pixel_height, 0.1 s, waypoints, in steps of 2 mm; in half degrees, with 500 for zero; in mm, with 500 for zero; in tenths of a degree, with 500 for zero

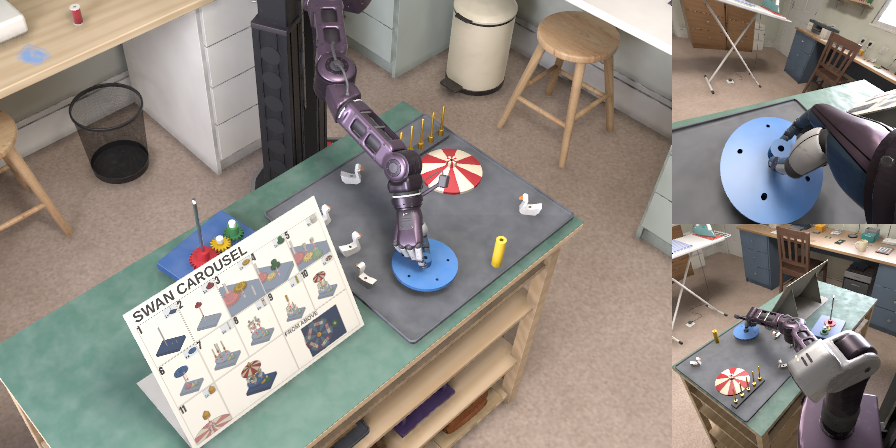R 190 1344 1134, 36 93 -9, -25 0 -97, 11, tips 13 23 104, 12 57 105, 5 37 56, -8 34 51, -18 34 46. Base. Camera 2197, 0 74 68, 100 0 0

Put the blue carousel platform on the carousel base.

R423255429500500501489t501511497i502489497m500500497r500501497l500500498 B500500501
